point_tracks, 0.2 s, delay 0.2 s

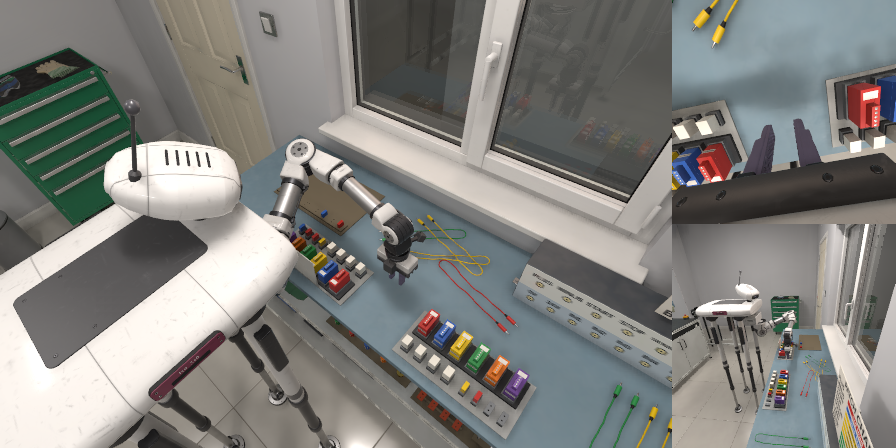R 185 162 1161, 11 66 74, 72 46 -51, 26. Base. Camera 1127, -10 -66 -75
0: (396.4, 252.7, 1.072)
1: (389.9, 272.6, 1.173)
2: (402.0, 280.7, 1.149)
base: (0.000, 0.000, 0.000)

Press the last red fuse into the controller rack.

0: (372.1, 225.1, 1.148)
1: (368.1, 245.8, 1.249)
2: (379.1, 252.8, 1.226)
